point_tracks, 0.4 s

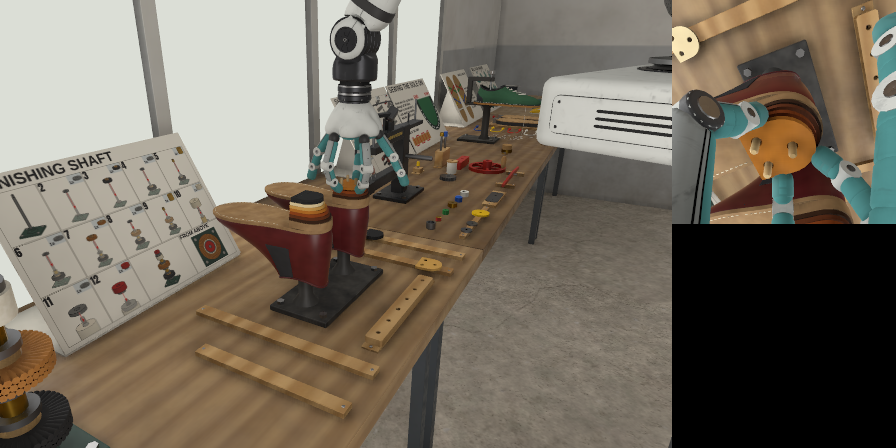R 32 -80 899, -1 93 38, -25 37 -90, 49, tips 0 -33 147, 93 -31 144, 18 25 146, -21 27 146, -89 -29 145. Camera 464, -1 -93 -37
0: (353.0, 116.7, 0.854)
1: (355.5, 175.7, 0.930)
2: (347.6, 186.1, 0.869)
3: (0.000, -0.033, 0.147)
4: (0.093, -0.031, 0.144)
5: (0.018, 0.025, 0.146)
6: (-0.021, 0.027, 0.146)
7: (-0.089, -0.029, 0.145)

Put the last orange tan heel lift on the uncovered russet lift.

0: (353.0, 117.2, 0.854)
1: (355.7, 175.9, 0.932)
2: (347.5, 186.9, 0.868)
3: (0.000, -0.034, 0.147)
5: (0.019, 0.026, 0.146)
6: (-0.022, 0.028, 0.147)
